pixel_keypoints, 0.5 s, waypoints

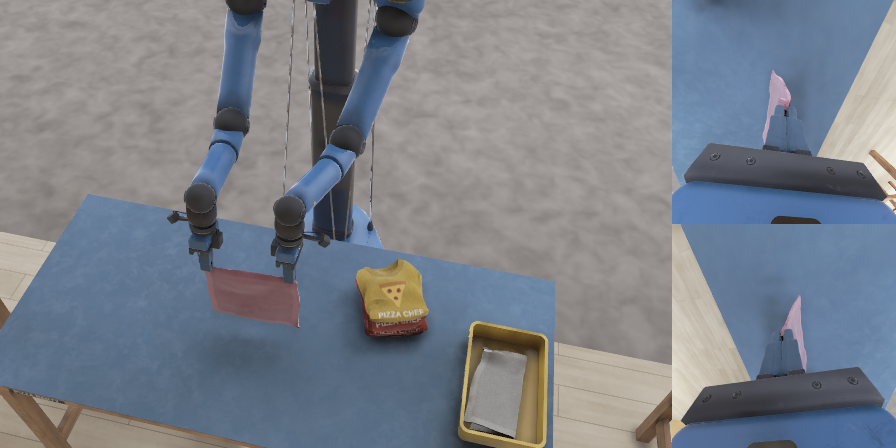R -344 109 1739, -6 77 63, 20 -61 76, 4. L -122 140 1715, -4 77 63, -20 62 -76, 4. Base. Camera 1691, 1 -64 -77

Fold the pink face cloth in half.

R378492520381549516381544513 L461493535462551531463545528 B500500500
